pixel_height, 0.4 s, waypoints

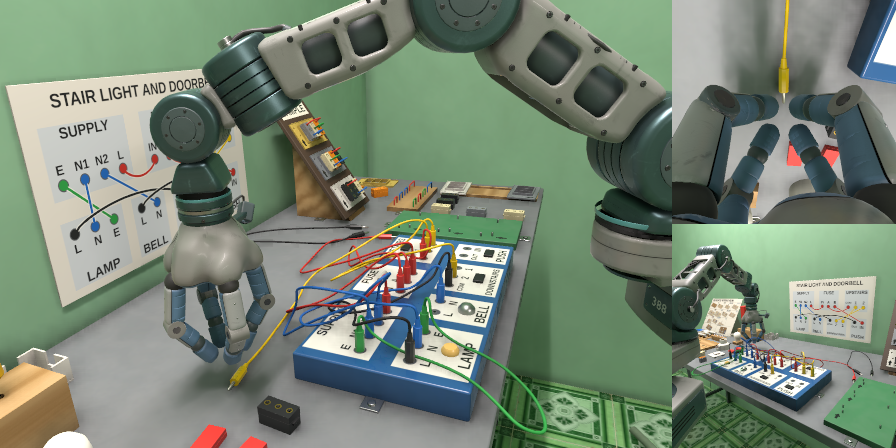R -148 328 521, 1 100 0, 51 -1 -86, 21, tips 0 -20 158, 20 0 158, 0 20 158, -20 0 158. Base. Camera 396, -2 33 94, 100 5 0

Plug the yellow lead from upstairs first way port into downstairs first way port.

R233364025473496507499t500500501i500500500m500500500r500500500 B500500500
